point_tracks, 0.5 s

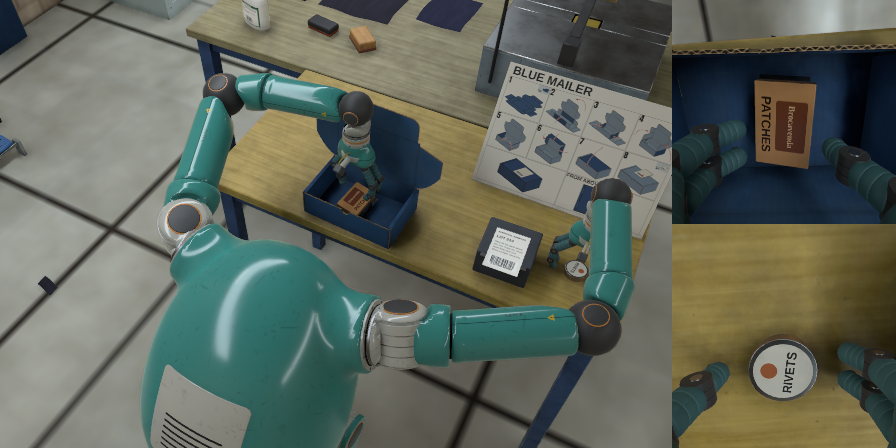R 538 98 1421, 0 65 76, -87 -37 31, 82, tips 0 -51 146, 12 48 147, -12 49 147. L 47 -90 1498, 2 63 77, -81 -44 38, 57, tips 0 38 145, 12 -36 146, -12 -36 146. Base. Camera 1976, -1 -64 -77
0: (592.5, 232.6, 1.329)
1: (598.9, 275.8, 1.405)
2: (553.5, 258.0, 1.437)
3: (0.000, -0.051, 0.146)
4: (0.012, 0.048, 0.147)
5: (-0.012, 0.049, 0.147)
10: (355.2, 147.8, 1.406)
11: (341.9, 178.2, 1.513)
12: (368.7, 191.6, 1.484)
13: (0.000, 0.038, 0.145)
14: (0.012, -0.036, 0.146)
15: (-0.012, -0.036, 0.146)
base: (0.000, 0.000, 0.000)

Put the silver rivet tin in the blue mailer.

0: (592.0, 234.1, 1.332)
1: (592.3, 274.6, 1.412)
2: (559.1, 261.5, 1.436)
3: (0.000, -0.035, 0.145)
4: (0.012, 0.035, 0.146)
5: (-0.012, 0.036, 0.146)
10: (308.1, 113.4, 1.371)
11: (327.5, 135.8, 1.488)
12: (345.2, 153.2, 1.429)
13: (0.000, 0.041, 0.145)
14: (0.012, -0.040, 0.146)
15: (-0.012, -0.041, 0.146)
